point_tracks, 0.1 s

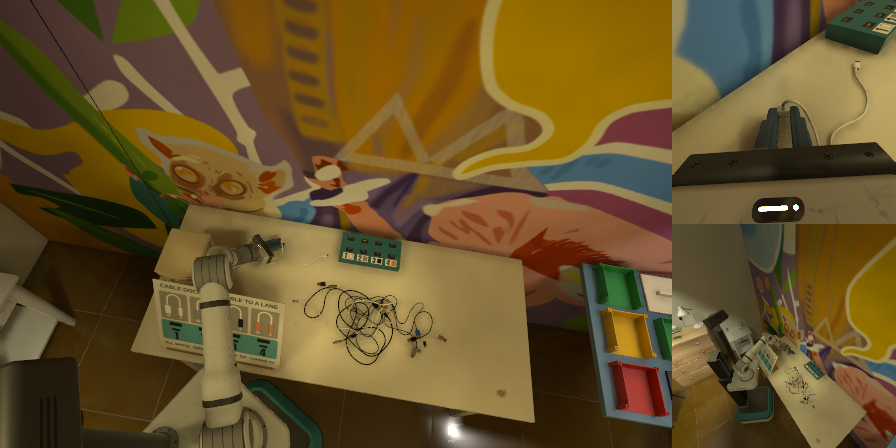R -222 76 1574, 69 -22 69, 60 72 -36, 14. Base. Camera 2194, 6 -48 -87
0: (253.6, 250.4, 1.491)
1: (276.4, 239.1, 1.580)
2: (281.1, 245.4, 1.568)
base: (0.000, 0.000, 0.000)

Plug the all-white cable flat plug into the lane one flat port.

0: (253.6, 250.7, 1.493)
1: (277.3, 240.7, 1.580)
2: (280.1, 244.5, 1.573)
